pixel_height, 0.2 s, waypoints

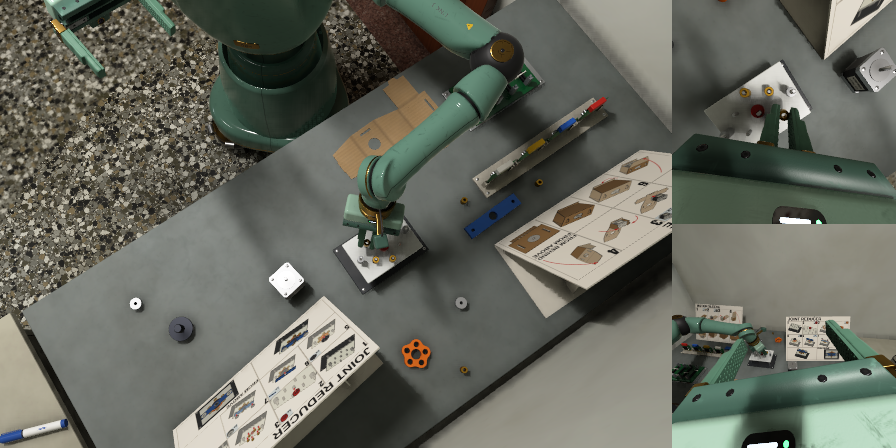R -288 722 424, 67 14 -73, -70 -22 -68, 110. L 65 1139 222, -8 93 -37, -98 -1 20, 13. Base. Camera 1241, 0 98 22, 100 0 0

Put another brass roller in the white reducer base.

R132045520500500500500 L366241099500500500487 B500500500
